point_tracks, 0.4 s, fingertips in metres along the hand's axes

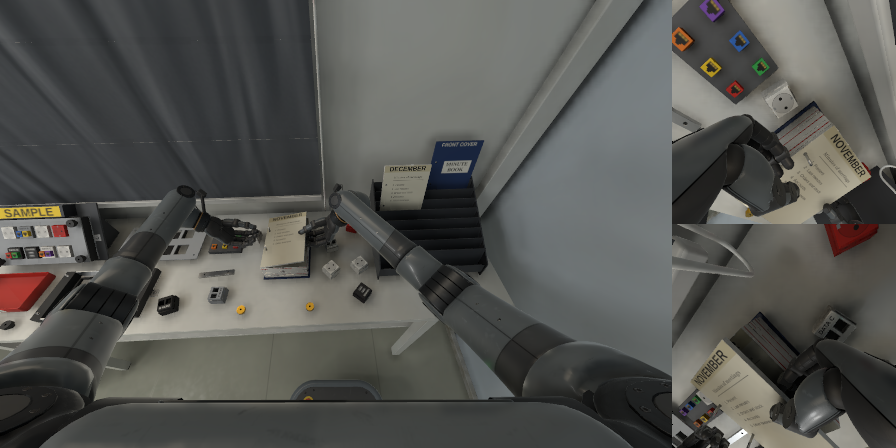R -110 34 773, -96 26 6, 20 56 80, 7, tips 17 34 123, 25 59 124, 6 57 124, -13 56 121. L -282 21 761, 100 0 8, 7 -64 -77, 15, tips 17 -31 124, 25 -63 125, 6 -62 125, -14 -62 121. Base. Head 0 50. Camera 722, 0 -64 -77
0: (336.7, 224.0, 0.766)
1: (301.9, 230.9, 0.762)
2: (304.4, 235.0, 0.784)
3 thumb: (0.017, 0.034, 0.123)
4 index: (0.025, 0.059, 0.124)
5 middle: (0.006, 0.057, 0.124)
6 ring: (-0.013, 0.056, 0.121)
10: (215.2, 229.2, 0.752)
11: (250.8, 226.0, 0.748)
12: (253.1, 232.4, 0.775)
13 thumb: (0.017, -0.031, 0.124)
14 index: (0.025, -0.063, 0.125)
15 middle: (0.006, -0.062, 0.125)
16 ring: (-0.014, -0.062, 0.121)
base: (0.000, 0.000, 0.000)
head: (-0.002, 0.880)

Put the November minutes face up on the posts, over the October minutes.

0: (335.9, 222.4, 0.740)
1: (302.2, 231.3, 0.764)
2: (307.5, 236.3, 0.789)
3 thumb: (0.017, 0.033, 0.123)
4 index: (0.024, 0.062, 0.124)
5 middle: (0.006, 0.064, 0.124)
6 ring: (-0.014, 0.062, 0.121)
13 thumb: (0.017, -0.030, 0.124)
